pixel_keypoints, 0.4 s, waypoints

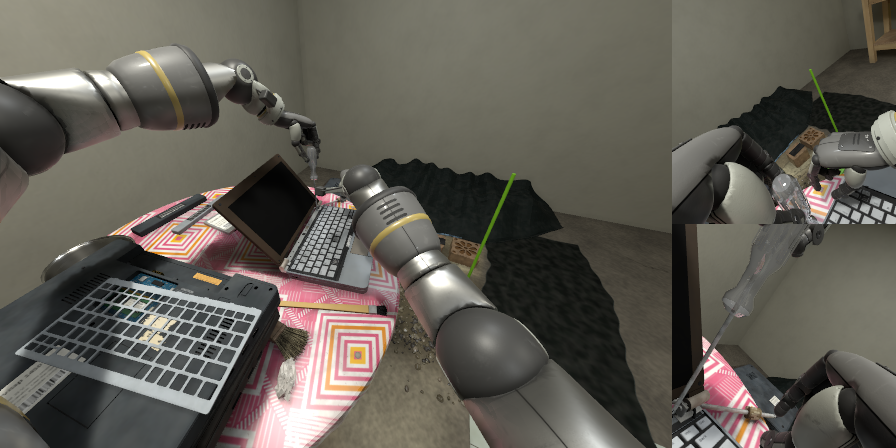R 19 -81 625, -12 46 88, 4 -88 47, 7, tips 13 25 105, 13 53 106, 6 37 62, -8 34 55, -18 33 50. L -58 -164 540, 28 85 45, -72 50 -49, 7, tips 11 -25 104, 13 -51 105, 5 -38 52, -9 -36 47, -18 -35 43. Camera 387, 0 -79 -61

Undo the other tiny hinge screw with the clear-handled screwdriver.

R513411502506459504506451498t500501500i500500500m500500500l500500500 L455320495473402507477397504t504483494i503518493m500500500r500501500l501501501
